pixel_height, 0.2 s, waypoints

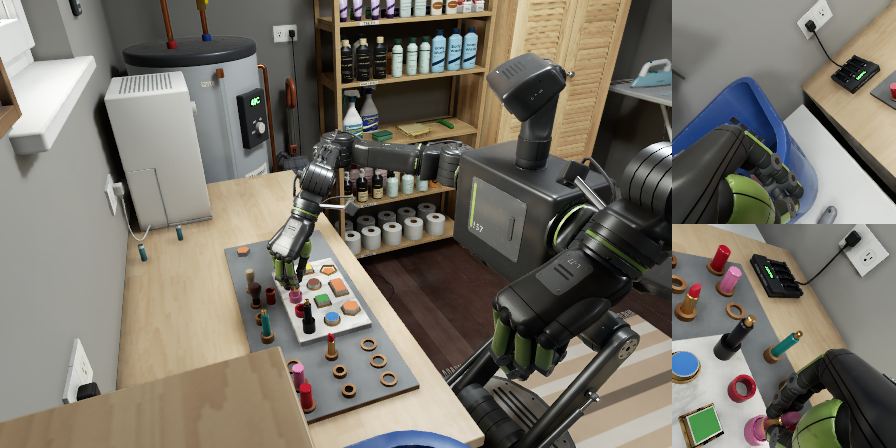R -108 592 801, -4 100 2, -57 -1 -82, 5, tips 15 36 124, 24 53 125, 7 57 125, -10 43 56, -22 42 51. L 183 369 345, 0 100 -1, 97 0 23, 0, tips 15 -41 123, 24 -49 125, 6 -50 125, -10 -41 61, -22 -40 55. Camera 674, -2 49 87, 100 3 0

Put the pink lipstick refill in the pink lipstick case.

R295283070501500500495t501515495i499494498m499492496r500500500l500500500 L520361305500500500500t501498499i499501499m500501499r500500500l500499500
